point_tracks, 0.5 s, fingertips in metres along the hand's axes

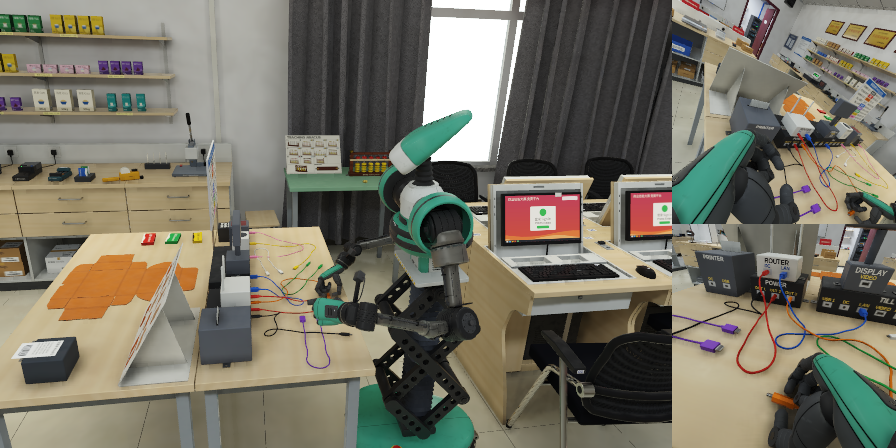R -28 290 1902, 3 98 -18, -99 1 -13, 10, tips 17 29 106, 18 65 107, 7 43 74, -10 40 66, -21 39 59. L -28 231 1434, -1 6 100, 100 2 1, 10, tips 17 -29 106, 17 -65 108, 7 -44 74, -10 -40 66, -21 -39 59. Base. Camera 934, 3 -94 -35
0: (327.0, 266.4, 1.923)
1: (331.8, 296.9, 1.903)
2: (324.1, 297.1, 1.900)
3 thumb: (0.017, 0.029, 0.106)
4 index: (0.018, 0.065, 0.107)
5 middle: (0.007, 0.043, 0.074)
6 ring: (-0.010, 0.040, 0.066)
7 little: (-0.021, 0.039, 0.059)
10: (325.3, 305.8, 1.314)
11: (330.5, 301.2, 1.434)
12: (320.5, 301.1, 1.434)
13 thumb: (0.017, -0.029, 0.106)
14 index: (0.017, -0.065, 0.108)
15 middle: (0.007, -0.044, 0.074)
16 ring: (-0.010, -0.040, 0.066)
17 little: (-0.021, -0.039, 0.059)
base: (0.000, 0.000, 0.000)

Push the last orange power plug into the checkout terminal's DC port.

0: (326.9, 266.7, 1.924)
1: (331.7, 297.2, 1.904)
2: (324.0, 297.4, 1.900)
4 index: (0.017, 0.065, 0.107)
5 middle: (0.006, 0.044, 0.074)
10: (325.3, 305.8, 1.314)
11: (330.6, 301.2, 1.434)
12: (320.4, 301.1, 1.434)
14 index: (0.017, -0.064, 0.108)
